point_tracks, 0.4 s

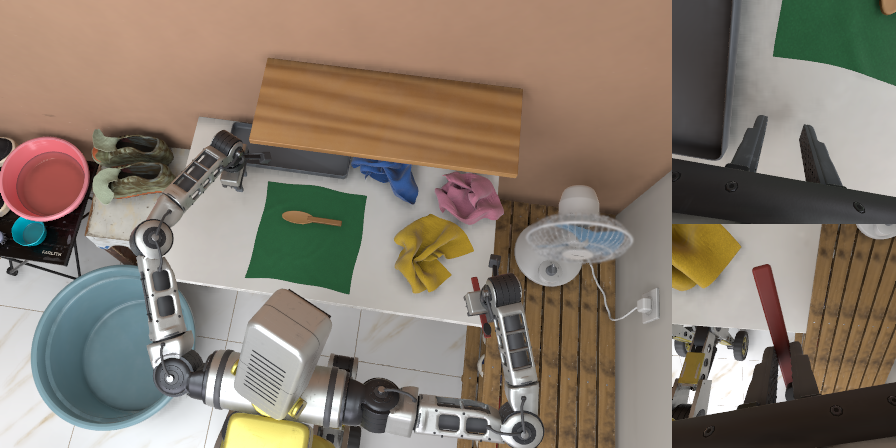R 352 205 1435, 2 33 94, 99 -15 3, 15. L -260 -118 1635, 2 34 94, -16 93 -33, 36. Base. Camera 2320, -2 -33 -94
0: (492.9, 297.8, 1.322)
1: (474.5, 309.6, 1.434)
2: (488.7, 307.4, 1.435)
10: (232.2, 160.8, 1.522)
11: (237.9, 189.1, 1.625)
12: (242.2, 170.7, 1.644)
base: (0.000, 0.000, 0.000)

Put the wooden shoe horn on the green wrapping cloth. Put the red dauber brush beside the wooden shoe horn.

0: (483.6, 291.5, 1.330)
1: (469.2, 304.0, 1.442)
2: (476.9, 301.2, 1.444)
10: (232.2, 160.7, 1.521)
11: (237.9, 189.1, 1.625)
12: (242.3, 170.6, 1.644)
